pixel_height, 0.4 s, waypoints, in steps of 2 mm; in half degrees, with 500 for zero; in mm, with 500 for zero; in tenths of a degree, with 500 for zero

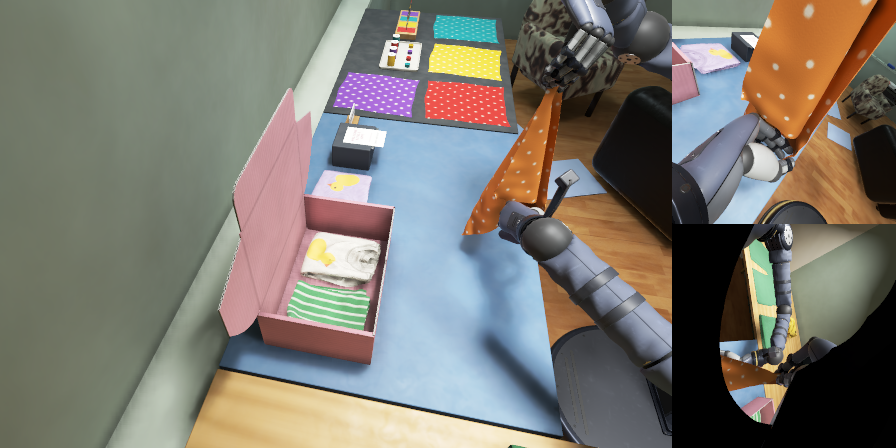R 358 345 636, -37 90 -21, 48 0 -88, 0, tips 15 48 124, 22 56 127, 2 50 126, -13 47 122, -27 49 110. L 414 633 601, 72 55 42, 63 -26 -74, 4, tips 16 -37 125, 21 -55 126, 4 -56 126, -12 -56 122, -28 -60 109. Base. Camera 1588, 0 73 68, 100 1 0

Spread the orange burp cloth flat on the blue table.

R556079622500500500500t506538477i496473487m503489494l500501500 L536217477500500500496t499494500i500509498m500508500r500509499l500508500 B500500500
